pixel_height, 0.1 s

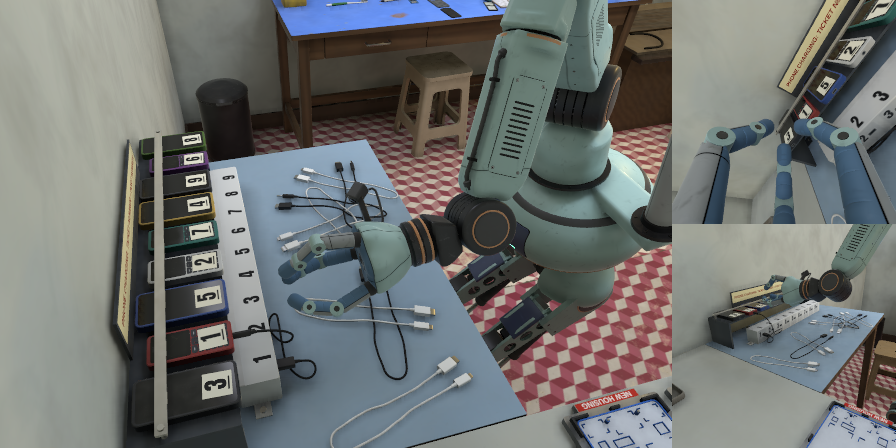R -55 479 431, -95 17 -25, 17 98 5, 27, tips 0 -21 147, 19 11 147, -19 11 147. Base. Camera 672, 0 66 75, 100 0 0

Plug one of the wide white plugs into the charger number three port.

R298281193508493499507t500494500i505503500m495503500
